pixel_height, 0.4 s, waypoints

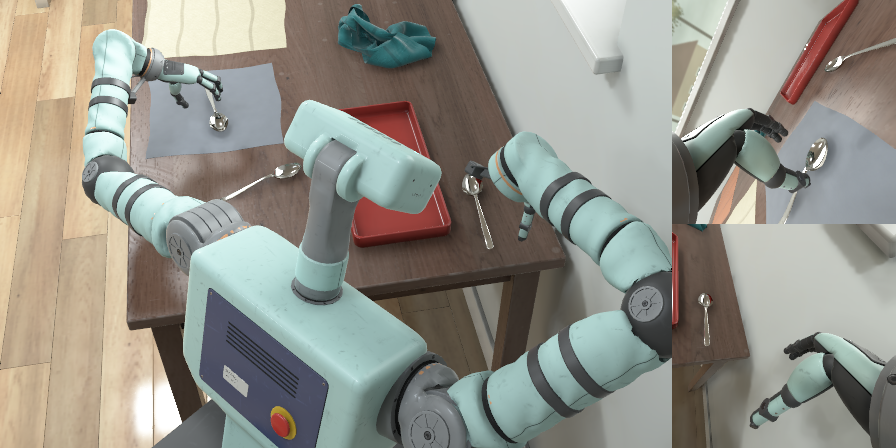R 266 963 920, 0 100 0, 70 0 72, 81, tips 13 -10 103, 18 89 104, 3 90 105. L -326 1112 1422, 24 95 21, -97 25 -5, 58, tips 12 -4 104, 18 -74 106, 4 -74 105. Base. Camera 1192, -3 72 69, 100 5 0

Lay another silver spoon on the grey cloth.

R542216229500500500500 L201098082500500500498t500497500i500502500m500503500 B500500500
